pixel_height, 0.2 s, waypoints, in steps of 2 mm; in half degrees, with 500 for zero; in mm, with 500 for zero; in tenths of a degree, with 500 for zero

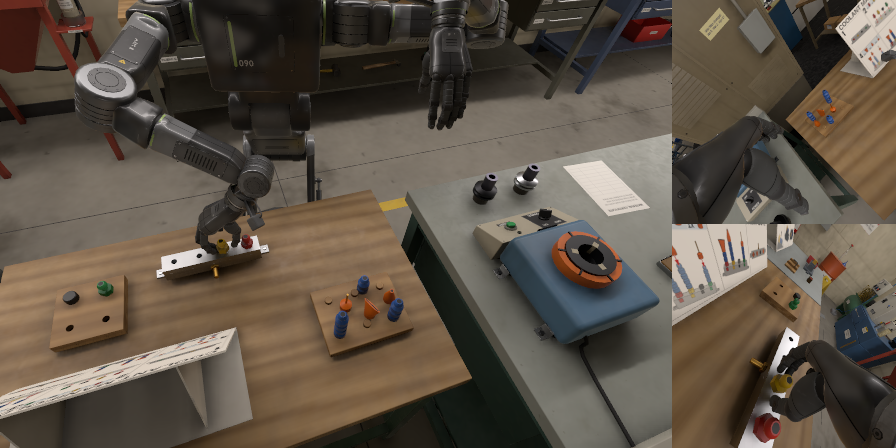R -232 740 511, 0 100 1, -96 0 -28, 34, tips 15 22 124, 24 71 126, 6 71 126, -10 40 66, -21 39 60. L 210 418 647, 0 100 0, -7 0 100, 96, tips 15 12 123, 21 -106 124, 4 -106 125, -13 -107 122, -28 -104 102. Base. Camera 1640, 4 78 62, 100 -6 0

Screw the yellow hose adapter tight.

R222244451500442500501t500500500i499501500m500500500l500500500 L428104611500500500500
